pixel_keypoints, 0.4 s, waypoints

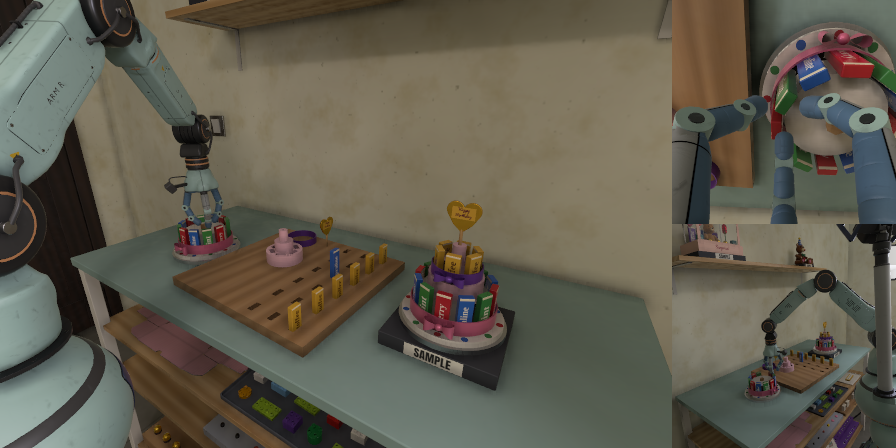R -368 -10 953, 3 94 33, -48 -28 83, 32, tips 0 -24 147, 21 12 146, -20 12 146. Base. Camera 1286, 0 -94 -34

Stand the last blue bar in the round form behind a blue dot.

R392423452401492452394484458t500500500i501500500m499501500
